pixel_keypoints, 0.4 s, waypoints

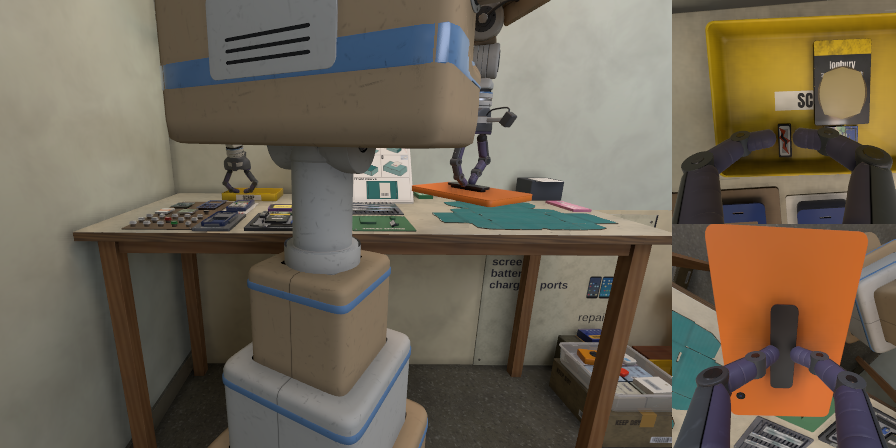R 287 -96 741, -1 97 25, -87 12 -48, 10, tips 0 -13 144, 0 14 145. L -347 -112 1259, 0 86 51, 100 1 -3, 14, tips 0 16 130, 0 -15 131. Base. Camera 1029, 1 -97 -25

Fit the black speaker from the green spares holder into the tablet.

R636347500633432497628434503t500536475i500451458 L401392490411440490399439491t500500500i500500500
